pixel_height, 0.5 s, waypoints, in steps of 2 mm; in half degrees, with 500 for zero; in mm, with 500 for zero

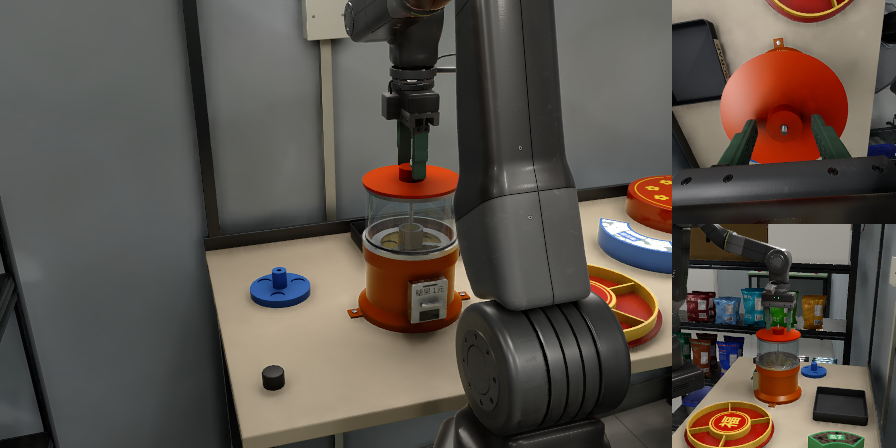R 110 312 990, 0 100 0, 21 0 -98, 62. Camera 1364, -1 38 92, 100 3 0

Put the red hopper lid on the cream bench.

R411167523500500500460
